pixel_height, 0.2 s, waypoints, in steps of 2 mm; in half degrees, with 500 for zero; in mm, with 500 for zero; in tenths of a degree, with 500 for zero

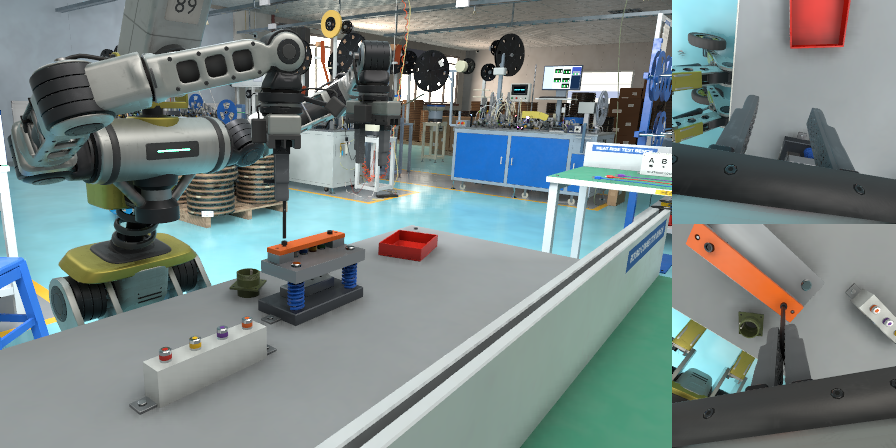R -83 143 789, 0 100 0, 19 0 -98, 5. L 78 121 1092, 0 100 0, 76 0 -65, 50. Base. Camera 1143, 1 24 97, 100 -2 0

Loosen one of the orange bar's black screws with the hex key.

R281191500500555500495 L370158511 B500500500
